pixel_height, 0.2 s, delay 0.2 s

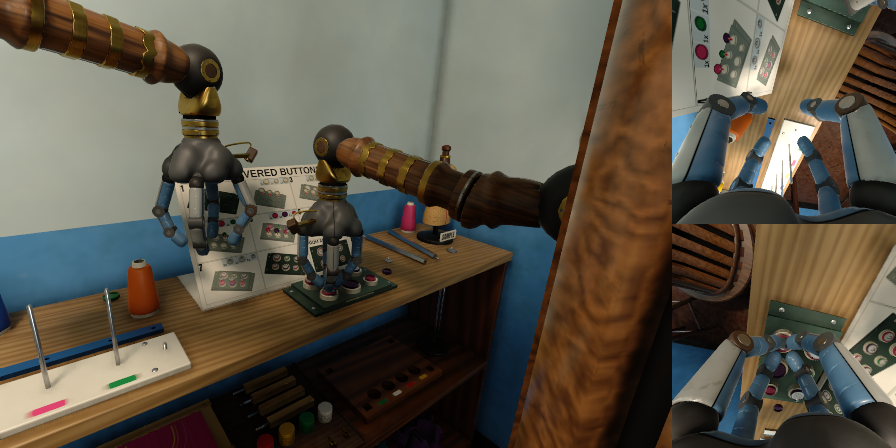R -1 336 694, 0 100 0, -11 0 99, 17, tips 0 -18 179, 18 0 179, 0 18 179, -18 0 179. L -227 222 617, 0 100 0, 99 0 15, 70, tips 0 45 179, 45 0 179, 0 -45 179, -45 0 179. Base. Camera 392, 1 29 96, 100 -4 0

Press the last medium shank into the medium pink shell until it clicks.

R328278057500500500483t500511500i491500500m500491500r509500500 L207236171500500500499t500499500i500500500m500500500r500500500 B500500500
